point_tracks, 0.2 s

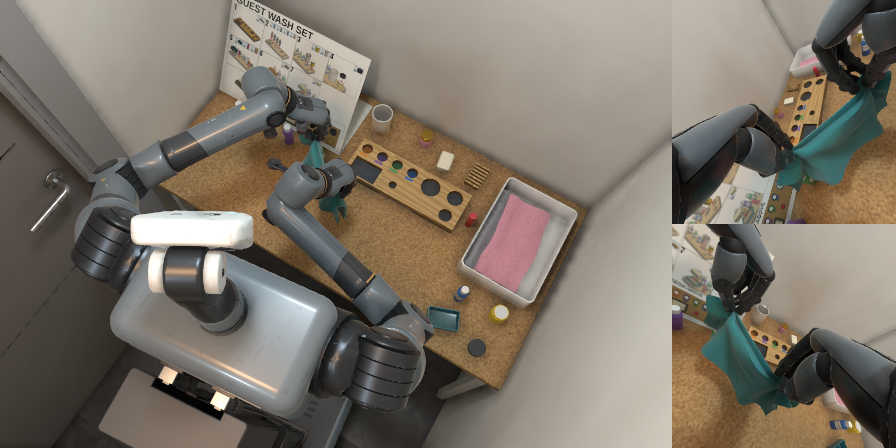R -7 -85 1298, 0 36 93, 73 -64 25, 1, tips 11 39 122, 24 53 124, 6 58 126, -13 50 121. L -54 -217 1352, -1 37 93, -99 16 -7, 0, tips 20 -43 122, 25 -58 126, 6 -54 124, -13 -49 121. Base. Camera 1408, 0 -36 -93
0: (331.9, 162.8, 1.186)
1: (328.7, 189.4, 1.295)
2: (335.1, 183.9, 1.300)
3: (0.011, 0.039, 0.122)
4: (0.024, 0.053, 0.124)
5: (0.006, 0.058, 0.126)
6: (-0.013, 0.050, 0.121)
10: (311.2, 106.4, 1.240)
11: (308.6, 134.6, 1.351)
12: (316.7, 133.4, 1.352)
13: (0.020, -0.043, 0.122)
14: (0.025, -0.058, 0.126)
15: (0.006, -0.054, 0.124)
16: (-0.013, -0.049, 0.121)
base: (0.000, 0.000, 0.000)

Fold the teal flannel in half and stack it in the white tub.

0: (331.9, 162.9, 1.186)
1: (328.8, 189.4, 1.295)
2: (335.1, 184.1, 1.300)
3: (0.022, 0.070, 0.107)
4: (0.022, 0.036, 0.116)
5: (0.006, 0.045, 0.119)
6: (-0.013, 0.049, 0.121)
10: (311.1, 106.2, 1.240)
11: (308.5, 134.4, 1.351)
12: (316.7, 133.2, 1.352)
13: (0.022, -0.071, 0.107)
14: (0.022, -0.034, 0.115)
15: (0.006, -0.045, 0.119)
base: (0.003, 0.000, -0.009)
